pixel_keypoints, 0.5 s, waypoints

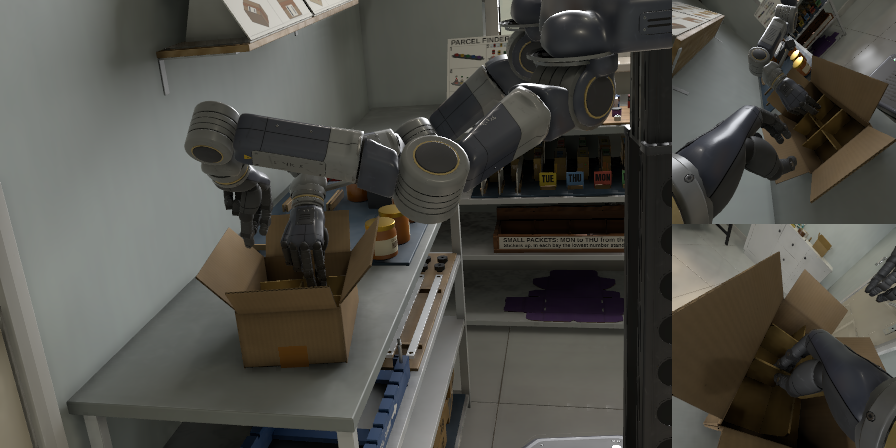R -32 105 1478, 10 97 24, -15 25 -96, 0, tips 15 37 124, 25 50 125, 6 52 125, -10 43 56, -22 42 51. L -130 14 1291, -2 89 45, -23 43 -87, 28, tips 15 -25 124, 24 -68 125, 6 -68 126, -10 -40 67, -21 -39 60. Base. Camera 668, -11 -94 -33

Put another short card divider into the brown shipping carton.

R474490500483580505479589495t501494500i500514501m500507500r500498504l500498504 L415408500414521502422503498t500500500i500500500m500500500r500500500l500500500 B500500500
